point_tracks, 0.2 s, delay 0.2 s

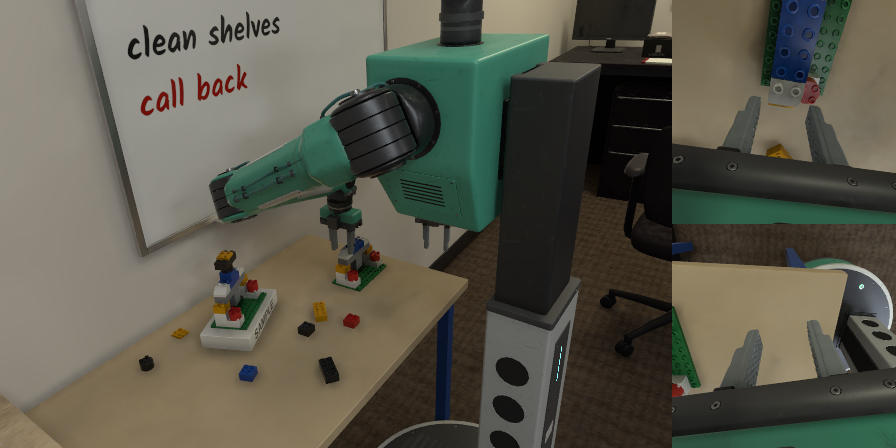R 285 59 1478, 7 91 42, 92 11 -38, 44. L 19 67 1478, 6 90 43, 83 19 -52, 44. Base. Camera 817, -6 -90 -43
0: (435.8, 204.9, 1.428)
1: (424.2, 242.5, 1.490)
2: (446.5, 245.3, 1.466)
10: (339.3, 208.0, 1.426)
11: (351.3, 249.0, 1.462)
12: (332.4, 244.1, 1.495)
base: (0.000, 0.000, 0.000)

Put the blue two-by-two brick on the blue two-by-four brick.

0: (435.7, 205.0, 1.428)
1: (424.0, 242.6, 1.490)
2: (446.4, 245.3, 1.465)
10: (321.2, 220.4, 1.355)
11: (336.5, 263.2, 1.390)
12: (312.7, 257.5, 1.425)
